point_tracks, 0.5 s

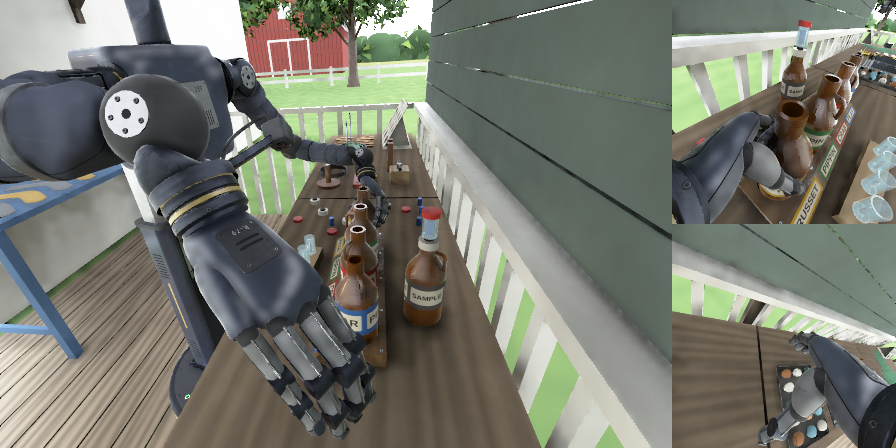R -36 117 283, 6 87 48, 76 27 -59, 96, tips 15 -26 115, 21 120 115, 4 120 116, -13 121 113, -28 116 93. L 82 -21 962, -41 91 -8, -75 -28 60, 84, tips 15 2 125, 20 -96 125, 3 -97 126, -13 -94 122, -27 -93 108. Base. Camera 583, -6 -87 -48
0: (274.8, 239.2, 0.225)
1: (256.5, 322.0, 0.317)
2: (345.1, 388.6, 0.249)
3: (0.015, -0.026, 0.115)
4: (0.021, 0.120, 0.115)
5: (0.004, 0.120, 0.116)
6: (-0.013, 0.121, 0.113)
7: (-0.028, 0.116, 0.093)
10: (376.8, 181.1, 0.971)
11: (348.4, 211.7, 0.993)
12: (375.3, 220.7, 0.930)
13: (0.015, 0.002, 0.125)
14: (0.020, -0.096, 0.125)
15: (0.003, -0.097, 0.126)
16: (-0.013, -0.094, 0.122)
17: (-0.027, -0.093, 0.108)
base: (0.000, 0.000, 0.000)

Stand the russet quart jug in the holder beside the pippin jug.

0: (273.6, 238.8, 0.225)
1: (255.8, 321.7, 0.317)
2: (344.2, 388.3, 0.249)
7: (-0.028, 0.117, 0.093)
10: (376.9, 179.9, 0.970)
11: (350.4, 211.2, 0.987)
12: (373.2, 218.7, 0.934)
13: (0.016, -0.044, 0.123)
14: (0.020, -0.067, 0.125)
15: (0.004, -0.080, 0.125)
16: (-0.012, -0.084, 0.122)
